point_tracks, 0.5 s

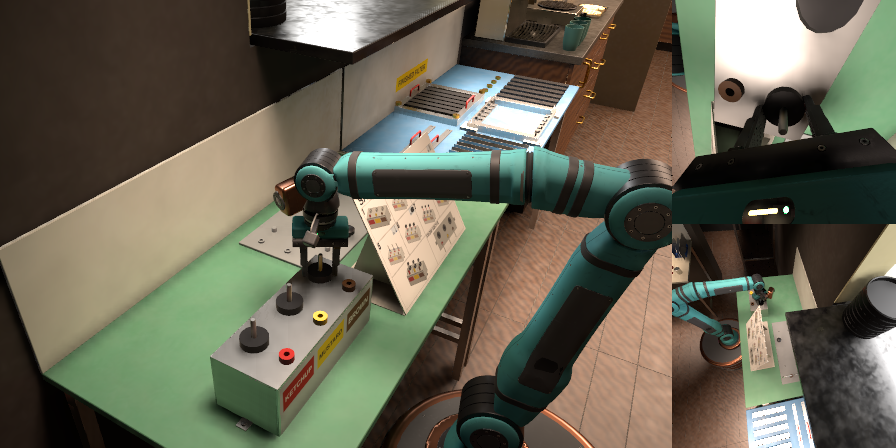R -34 95 1176, -2 84 54, -100 0 -5, 51. Base. Camera 1666, 3 -84 -54
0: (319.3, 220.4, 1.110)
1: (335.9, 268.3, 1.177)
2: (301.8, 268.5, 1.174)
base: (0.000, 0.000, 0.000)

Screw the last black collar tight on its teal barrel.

0: (319.8, 219.9, 1.110)
1: (333.0, 270.6, 1.169)
2: (305.0, 265.2, 1.182)
